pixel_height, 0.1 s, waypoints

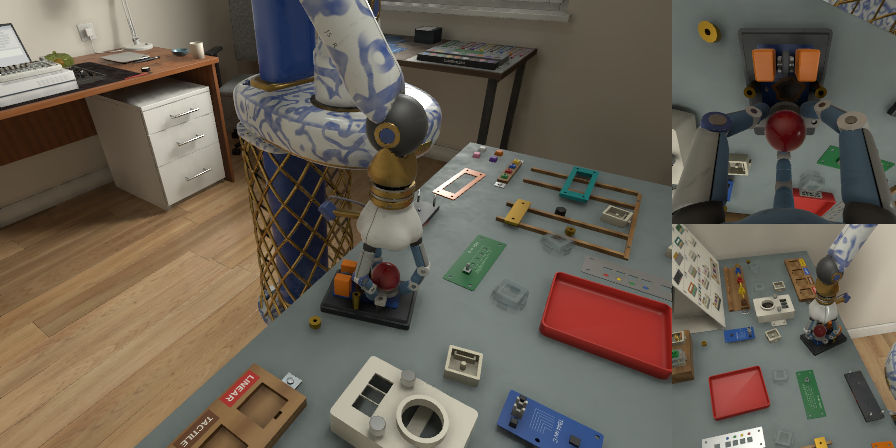R 68 434 484, -1 100 1, 73 0 68, 41, tips 0 -27 147, 26 15 147, -25 14 147. Base. Camera 480, -1 56 83, 100 2 0

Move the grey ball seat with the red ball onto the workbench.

R385274061500500500485t500509497i491495497m510494496 B500500500
